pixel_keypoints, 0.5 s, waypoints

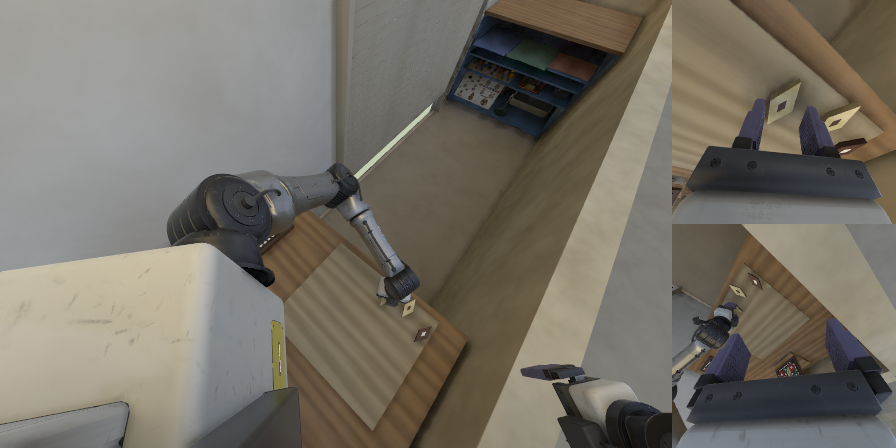R 328 280 332, 0 47 88, 16 87 -46, 94. L 182 244 774, 0 47 88, 96 24 -13, 44. Base. Camera 1669, 0 -47 -88

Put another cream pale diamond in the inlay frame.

R822829500 L556595530557611526540603526 B500500500
